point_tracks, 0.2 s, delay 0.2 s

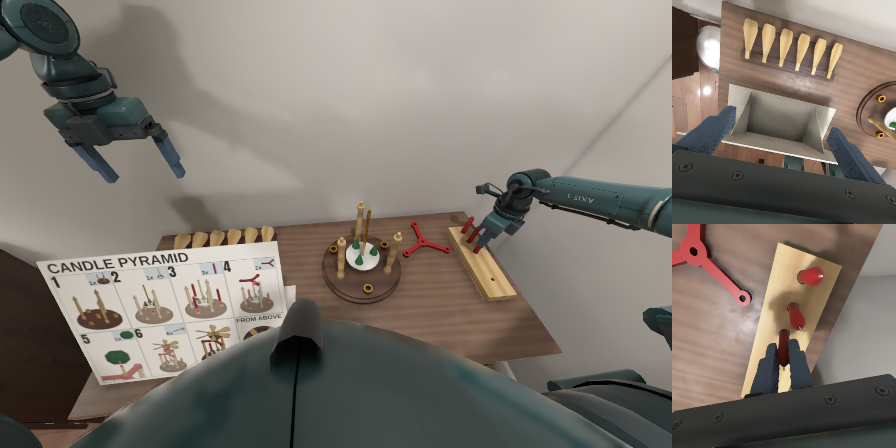R 433 50 657, 1 67 74, 81 -44 39, 13. L -356 -95 416, 0 68 74, 99 -9 8, 110. Base. Head -7 48. Camera 604, 0 -67 -74
0: (505.4, 211.0, 0.568)
1: (479.6, 242.8, 0.650)
2: (485.7, 237.4, 0.663)
10: (91.6, 102.4, 0.328)
11: (180.3, 169.1, 0.421)
12: (106.0, 174.3, 0.411)
base: (0.000, 0.000, 0.000)
head: (-0.122, 0.837)

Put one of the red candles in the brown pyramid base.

0: (509.6, 205.8, 0.554)
1: (483.1, 238.6, 0.638)
2: (488.5, 233.9, 0.649)
